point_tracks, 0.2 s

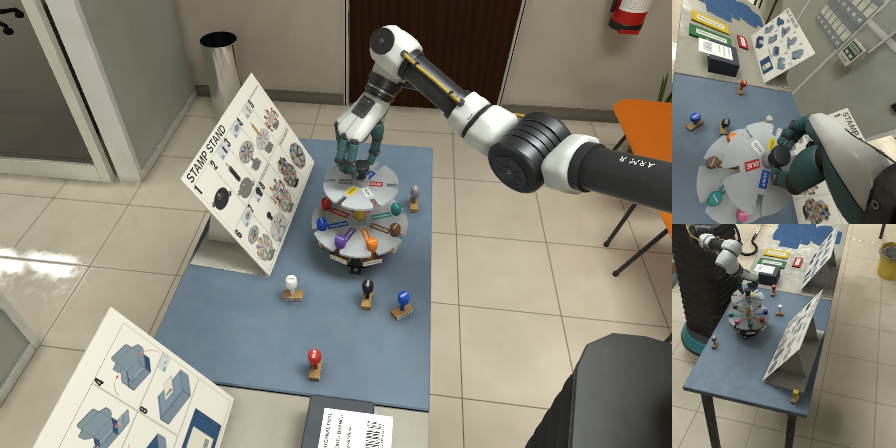R 51 -119 1010, 2 71 71, -76 47 -45, 36, tips 15 21 124, 24 73 125, 7 73 125, -10 40 66, -21 39 60. Base. Camera 888, -1 -71 -71
0: (361.8, 111.8, 0.925)
1: (370.7, 157.7, 1.023)
2: (350.0, 169.4, 0.997)
3: (0.015, 0.021, 0.124)
4: (0.024, 0.073, 0.125)
5: (0.007, 0.073, 0.125)
6: (-0.010, 0.040, 0.066)
7: (-0.021, 0.039, 0.060)
base: (0.000, 0.000, 0.000)

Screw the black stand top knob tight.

0: (361.8, 111.8, 0.925)
1: (370.4, 157.4, 1.023)
2: (350.7, 169.8, 0.996)
3: (0.015, 0.022, 0.124)
5: (0.006, 0.072, 0.125)
6: (-0.010, 0.041, 0.066)
